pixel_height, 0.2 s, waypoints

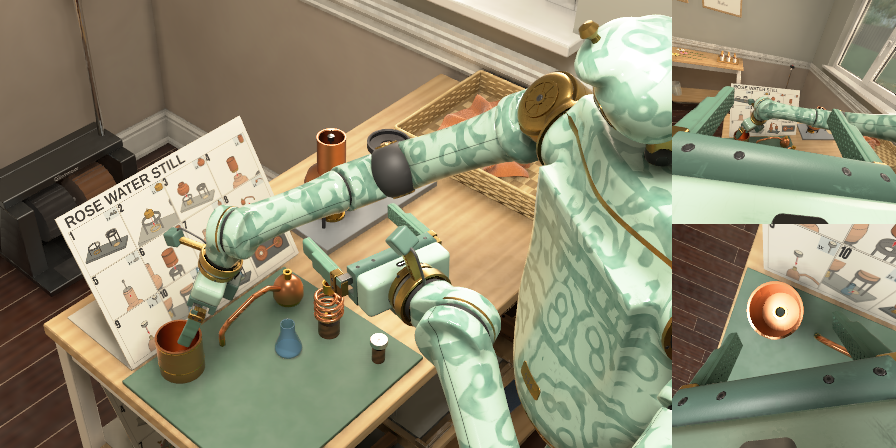R -236 1186 1166, -39 92 5, 13 0 99, 106. L 24 775 902, -52 7 85, 86 -2 52, 110. Base. Camera 1319, 0 65 76, 100 0 0

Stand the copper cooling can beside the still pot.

R189320124500500501501 L354230545500500500500 B500500500
